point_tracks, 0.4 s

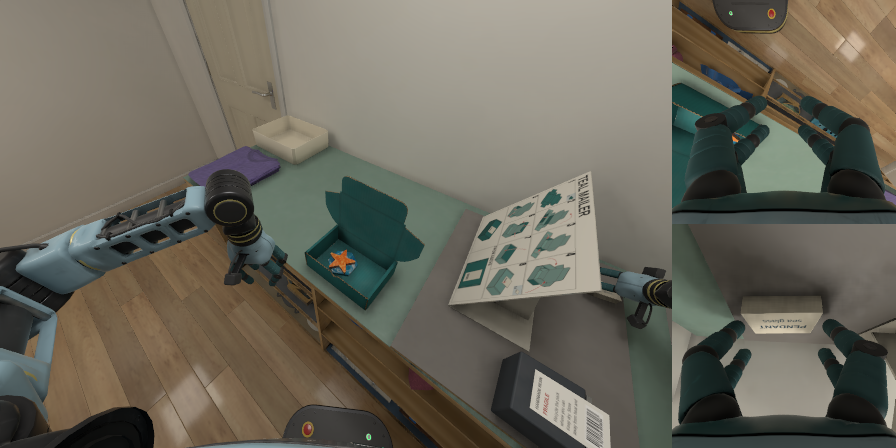R 755 161 623, 29 8 95, -90 -32 30, 81, tips 18 -49 132, 19 48 132, -19 49 132, -19 -48 132. L -164 111 506, 0 69 73, -100 -7 6, 34, tips 19 25 131, 19 -25 131, -19 -25 131, -19 25 131. Base. Camera 615, 0 -68 -73
0: (651.8, 289.9, 0.509)
1: (629.9, 288.4, 0.608)
2: (584.0, 273.9, 0.639)
3: (0.018, -0.049, 0.132)
4: (0.019, 0.048, 0.132)
5: (-0.019, 0.049, 0.132)
6: (-0.019, -0.048, 0.132)
10: (247.2, 238.3, 0.419)
11: (250.6, 271.2, 0.507)
12: (273.9, 273.2, 0.504)
13: (0.019, 0.025, 0.131)
14: (0.019, -0.025, 0.131)
15: (-0.019, -0.025, 0.131)
16: (-0.019, 0.025, 0.131)
base: (0.000, 0.000, 0.000)

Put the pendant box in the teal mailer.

0: (645.1, 292.9, 0.519)
1: (626.5, 291.4, 0.617)
2: (578.8, 276.0, 0.650)
3: (0.018, -0.051, 0.131)
4: (0.019, 0.052, 0.131)
5: (-0.019, 0.052, 0.131)
6: (-0.019, -0.052, 0.131)
10: (246.9, 238.5, 0.418)
11: (250.4, 271.4, 0.507)
12: (273.7, 273.3, 0.504)
